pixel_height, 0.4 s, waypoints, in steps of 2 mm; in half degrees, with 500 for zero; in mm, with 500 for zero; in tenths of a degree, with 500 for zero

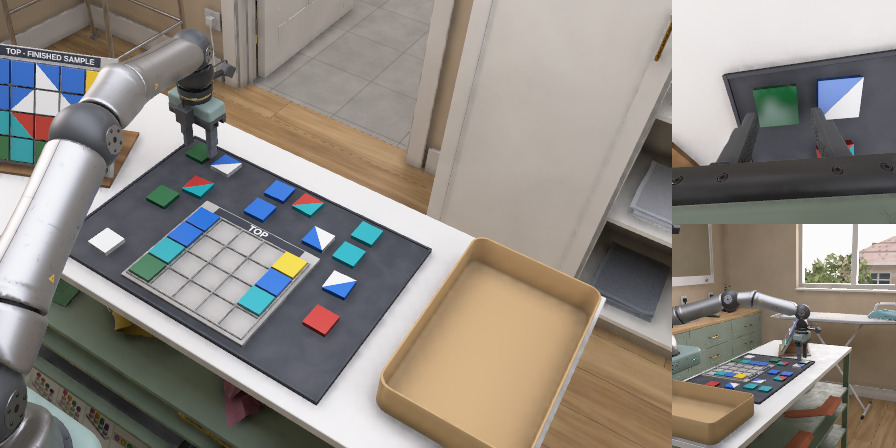R -220 917 1143, 0 100 0, 82 0 -57, 54. Base. Camera 1818, 5 70 71, 100 -7 0

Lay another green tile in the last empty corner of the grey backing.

R198142450501500500500 B500500500
